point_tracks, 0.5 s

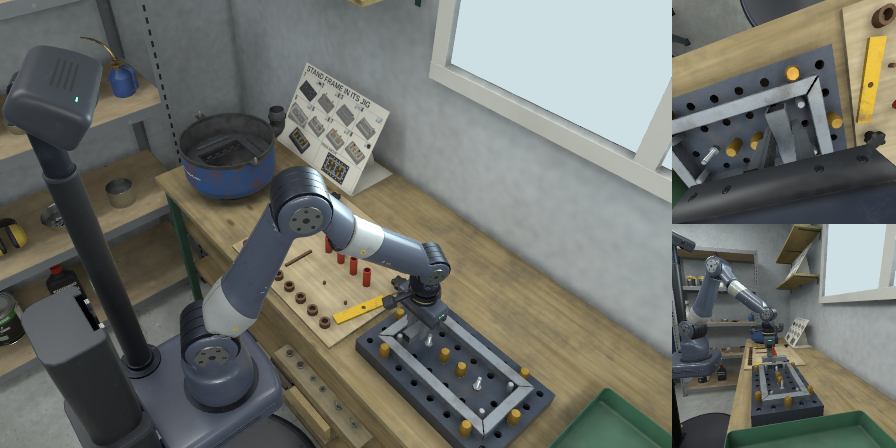R 187 243 1267, -1 73 69, -63 -54 56, 24. Base. Camera 1169, 1 -73 -68
0: (422.3, 295.0, 1.185)
1: (422.8, 334.1, 1.255)
2: (409.1, 321.8, 1.279)
base: (0.000, 0.000, 0.000)

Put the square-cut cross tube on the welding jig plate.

0: (454.8, 324.2, 1.151)
1: (449.8, 359.3, 1.227)
2: (443.0, 353.2, 1.239)
